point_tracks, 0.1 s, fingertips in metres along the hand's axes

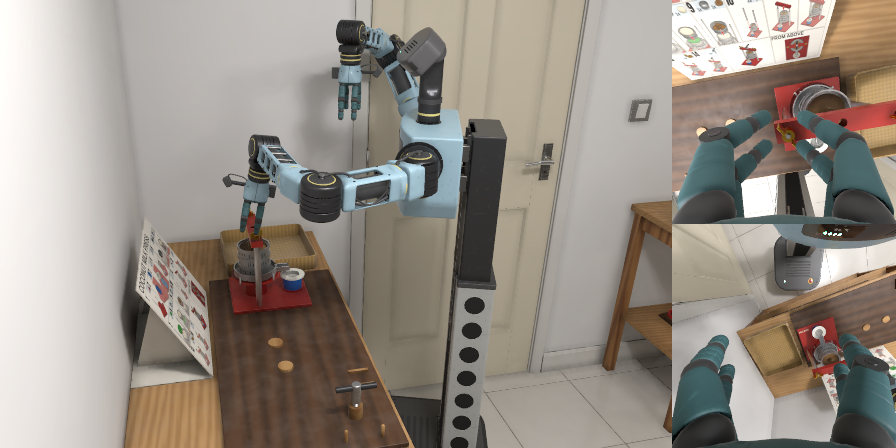R 40 -333 1861, -1 92 40, -13 40 -91, 112, tips 19 -66 131, 19 66 131, -19 66 131, -19 -66 131. L -230 3 1709, -21 89 39, -4 -41 91, 26, tips 19 21 131, 19 -21 131, -19 -21 131, -19 22 131. Base. Camera 967, 1 -92 -40
0: (349.4, 67.8, 1.813)
1: (351.1, 104.2, 1.921)
2: (346.2, 114.7, 1.802)
3 thumb: (0.019, -0.066, 0.131)
4 index: (0.019, 0.066, 0.131)
5 middle: (-0.019, 0.066, 0.131)
6 ring: (-0.019, -0.066, 0.131)
10: (256.9, 183.1, 1.662)
11: (250.1, 220.5, 1.730)
12: (248.8, 227.6, 1.688)
13 thumb: (0.019, 0.021, 0.131)
14 index: (0.019, -0.021, 0.131)
15 middle: (-0.019, -0.021, 0.131)
16 ring: (-0.019, 0.022, 0.131)
base: (0.000, 0.000, 0.000)

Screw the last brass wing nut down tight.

0: (349.4, 67.8, 1.813)
1: (351.2, 104.2, 1.921)
2: (346.2, 114.7, 1.801)
10: (254.2, 181.7, 1.670)
11: (249.4, 220.9, 1.733)
12: (255.6, 227.1, 1.696)
